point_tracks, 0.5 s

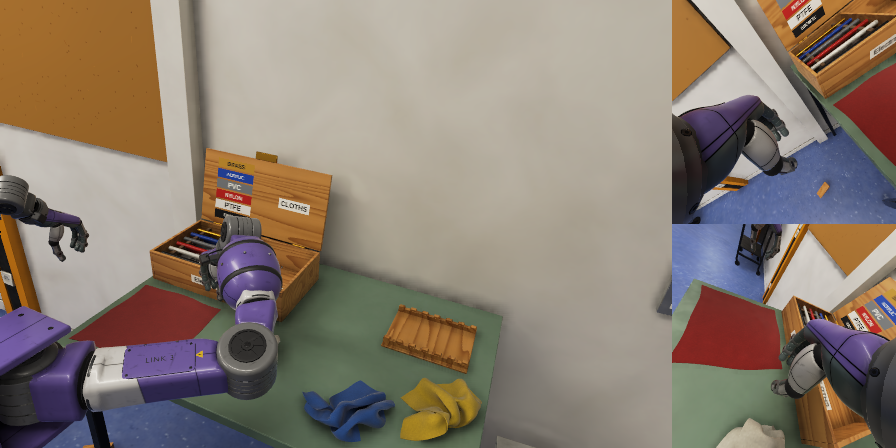R -284 155 1096, -7 89 45, -64 -39 66, 34, tips 15 22 124, 21 72 126, 4 72 125, -12 72 121. L -684 72 1208, -6 89 45, -40 39 -83, 37, tips 15 -21 124, 21 -73 125, 4 -73 125, -13 -74 122. Base. Camera 787, 6 -89 -46
0: (211.3, 244.8, 1.041)
1: (219.5, 294.9, 1.078)
2: (208.7, 283.7, 1.114)
3: (0.015, 0.022, 0.124)
4: (0.021, 0.072, 0.126)
5: (0.004, 0.072, 0.125)
6: (-0.012, 0.072, 0.121)
10: (61.0, 208.9, 1.154)
11: (60.5, 255.8, 1.185)
12: (79.8, 245.9, 1.232)
13: (0.015, -0.021, 0.124)
14: (0.021, -0.073, 0.125)
15: (0.004, -0.073, 0.125)
16: (-0.013, -0.074, 0.122)
base: (0.000, 0.000, 0.000)

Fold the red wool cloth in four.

0: (201.4, 250.5, 1.043)
1: (206.6, 301.8, 1.074)
2: (202.6, 287.7, 1.121)
3: (0.015, 0.020, 0.124)
4: (0.021, 0.074, 0.126)
5: (0.004, 0.074, 0.125)
6: (-0.012, 0.074, 0.121)
10: (73.1, 218.3, 1.141)
11: (72.3, 265.5, 1.172)
12: (91.2, 255.1, 1.220)
13: (0.015, -0.020, 0.124)
